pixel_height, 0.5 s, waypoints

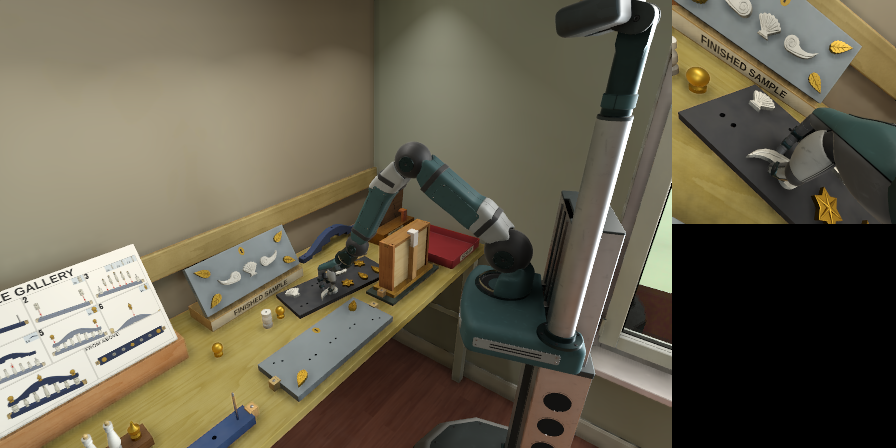R -67 802 1176, -10 99 -11, -71 0 70, 6, tips 15 31 125, 17 60 126, 6 44 71. Base. Camera 833, -2 42 91, 100 4 0

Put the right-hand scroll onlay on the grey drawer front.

R327281075506476482494t501516495i502485495m500500495
